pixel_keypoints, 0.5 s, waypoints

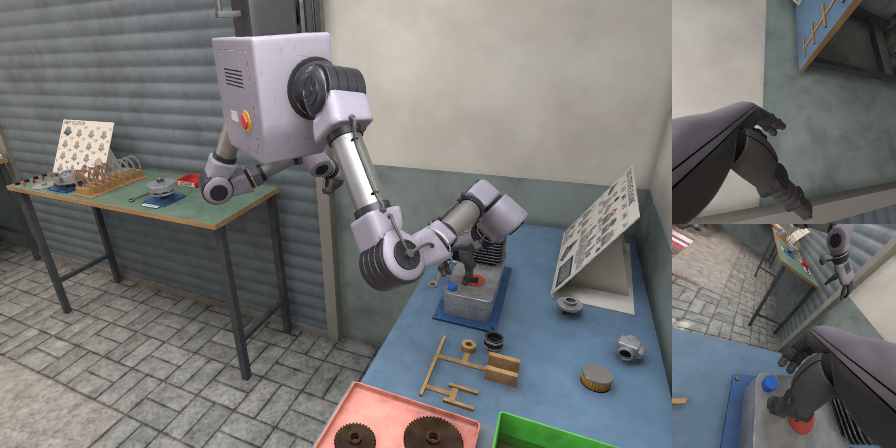R 300 130 1093, 5 90 44, -59 -32 74, 44, tips 15 18 124, 23 77 125, 5 76 125, -11 40 65, -27 38 59. L 32 -126 1555, -7 40 92, -96 23 -17, 96, tips 15 12 123, 26 -105 124, 5 -106 125, -16 -106 122, -40 -102 103. Base. Camera 707, -6 -91 -42

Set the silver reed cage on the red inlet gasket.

R645506489652585474630556505t500485500i501514500m500514500r500500500l500500500 L511421500 B500500500
